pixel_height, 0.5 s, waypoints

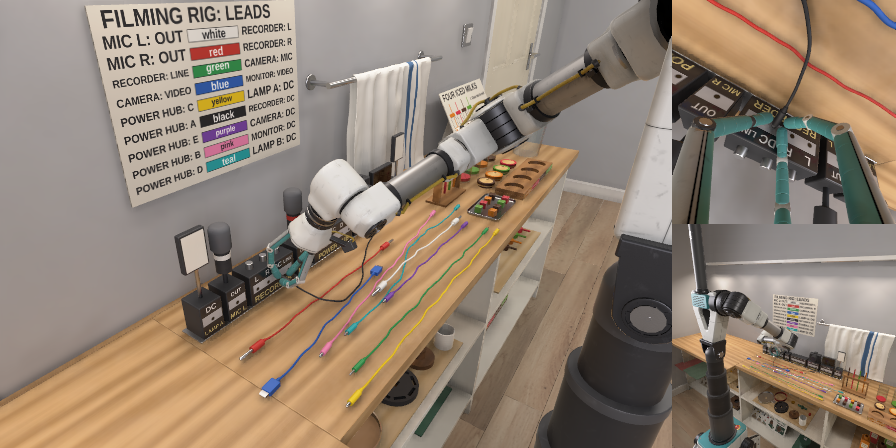R -118 552 813, -42 86 31, -59 0 -81, 13, tips 0 -24 198, 6 3 200, -9 2 199. Base. Camera 600, 0 46 89, 100 0 0

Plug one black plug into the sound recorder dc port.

R286281041500497500499t500498501i500500500m503501500 B500500500
